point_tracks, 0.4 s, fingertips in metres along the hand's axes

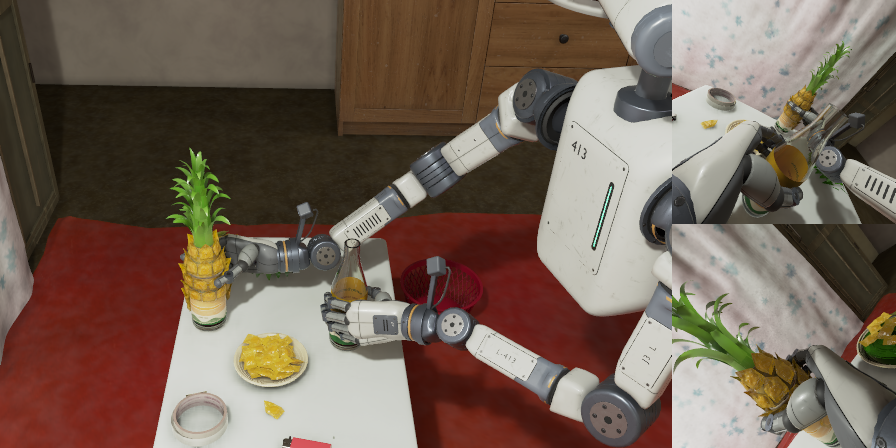R -232 83 1293, -68 44 -58, -73 -41 54, 78, tips 18 3 125, 22 97 125, 3 95 124, -14 93 123, -28 110 98. L 24 125 1268, -35 -22 91, 93 -18 32, 59, tips 15 -10 124, 21 -84 126, 4 -84 125, -13 -84 122, -28 -81 109. Camera 1343, 3 -82 -57
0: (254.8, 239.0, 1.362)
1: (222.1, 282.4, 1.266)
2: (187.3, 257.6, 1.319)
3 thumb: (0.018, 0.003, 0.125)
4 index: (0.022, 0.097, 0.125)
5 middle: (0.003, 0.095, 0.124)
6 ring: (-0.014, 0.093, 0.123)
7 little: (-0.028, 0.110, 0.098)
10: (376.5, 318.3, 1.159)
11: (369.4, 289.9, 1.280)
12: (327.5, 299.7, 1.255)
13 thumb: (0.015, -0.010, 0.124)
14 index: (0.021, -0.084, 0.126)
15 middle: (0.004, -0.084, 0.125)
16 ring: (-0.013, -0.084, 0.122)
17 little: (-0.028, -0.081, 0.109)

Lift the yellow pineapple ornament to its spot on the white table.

0: (258.7, 229.4, 1.350)
1: (223.2, 270.5, 1.258)
2: (193.2, 249.6, 1.303)
3 thumb: (0.019, 0.015, 0.126)
4 index: (0.021, 0.092, 0.126)
5 middle: (0.004, 0.091, 0.124)
6 ring: (-0.014, 0.088, 0.123)
10: (377.3, 312.5, 1.149)
11: (366.3, 285.3, 1.268)
12: (331.8, 293.2, 1.248)
13 thumb: (0.016, -0.022, 0.123)
14 index: (0.021, -0.077, 0.125)
15 middle: (0.004, -0.080, 0.125)
16 ring: (-0.012, -0.082, 0.122)
